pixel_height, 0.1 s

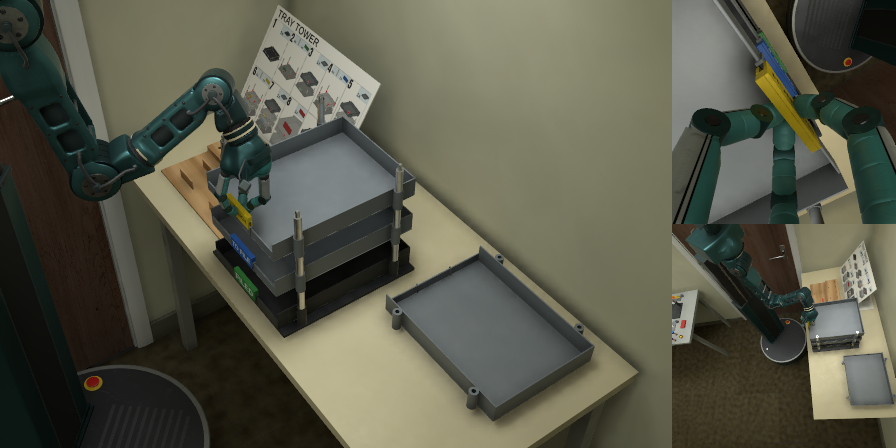R -178 1119 1242, -13 99 -3, -88 -10 46, 5, tips 0 -8 150, 15 9 154, -7 4 150. Base. Camera 1363, 0 68 73, 100 0 0

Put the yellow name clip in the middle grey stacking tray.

R241206240500500500495t500510494i477487486m513493492 B500500500
